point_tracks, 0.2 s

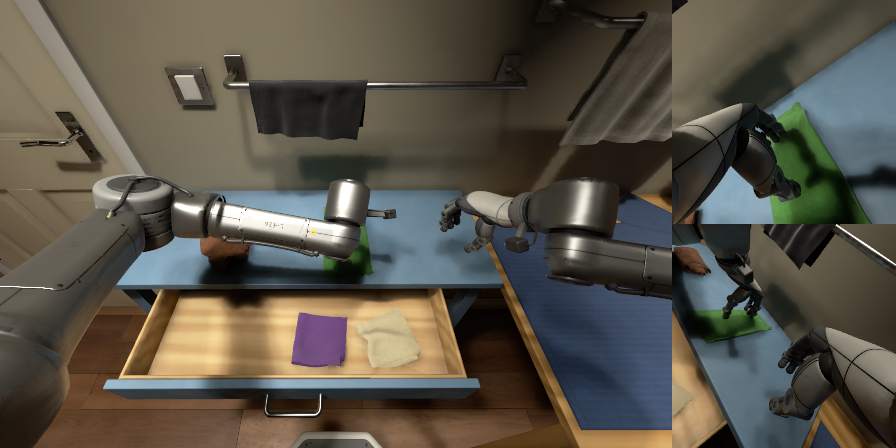R 264 26 609, -6 59 80, -47 -73 50, 47, tips 13 19 134, 25 82 135, 7 82 135, -11 83 132. L 27 18 736, 0 67 74, 10 74 -67, 73, tips 12 -9 135, 25 -98 136, 6 -98 136, -11 -97 131. Base. Head 0 47. Camera 1413, 0 -68 -73
0: (483.9, 198.3, 0.512)
1: (468.1, 247.0, 0.592)
2: (446.9, 223.9, 0.626)
3: (0.013, 0.019, 0.134)
4: (0.025, 0.082, 0.135)
5: (0.007, 0.082, 0.135)
6: (-0.011, 0.083, 0.132)
10: (346.6, 195.6, 0.647)
11: (347.5, 243.8, 0.705)
12: (343.1, 216.8, 0.767)
13: (0.012, -0.009, 0.135)
14: (0.025, -0.098, 0.136)
15: (0.006, -0.098, 0.136)
16: (-0.011, -0.097, 0.131)
base: (0.000, 0.000, 0.000)
head: (-0.001, 0.820)

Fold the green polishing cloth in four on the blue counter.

0: (483.7, 198.3, 0.513)
1: (468.0, 247.0, 0.592)
2: (446.8, 223.8, 0.626)
10: (346.8, 195.4, 0.640)
11: (347.5, 244.5, 0.697)
12: (343.2, 216.5, 0.761)
13: (0.011, -0.007, 0.135)
14: (0.025, -0.099, 0.135)
15: (0.006, -0.097, 0.136)
16: (-0.011, -0.099, 0.131)
head: (-0.003, 0.821)
